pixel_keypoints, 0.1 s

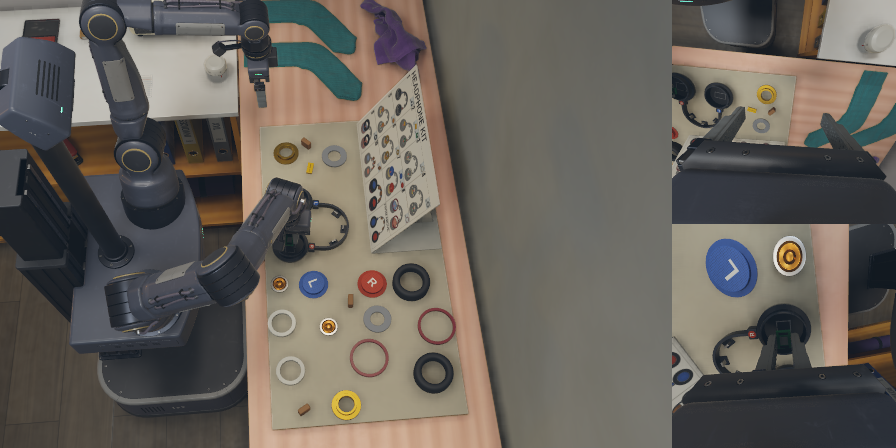R -116 35 1809, 0 44 90, -100 -7 3, 20. L -183 -346 1790, -1 45 89, -8 -89 44, 110. Base. Camera 1706, 1 -45 -90

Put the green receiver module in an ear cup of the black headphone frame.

R450488502459521502446520502 L421241500424258500426321500 B500500500
